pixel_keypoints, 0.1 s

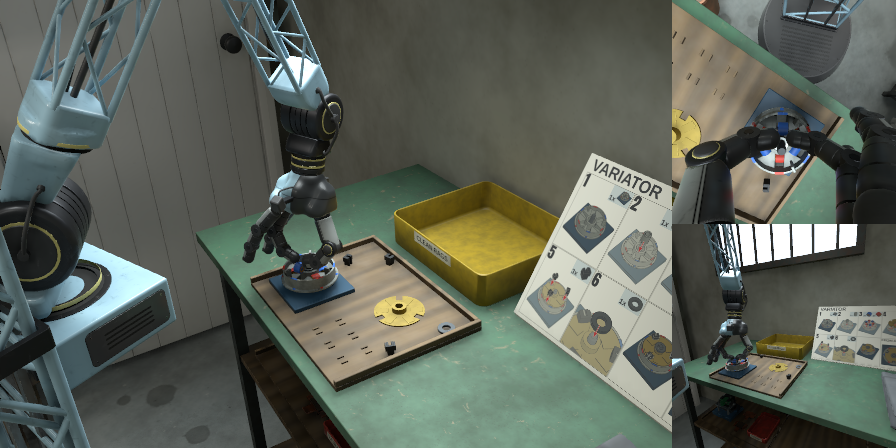R -66 71 1303, -9 93 35, -85 -26 47, 6, tips 0 -17 158, 30 95 176, 0 13 160, -30 94 176. Camera 759, -9 -87 -48

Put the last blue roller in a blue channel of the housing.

R469469502468563504459558502t500505497i500500500m500493496r500501500
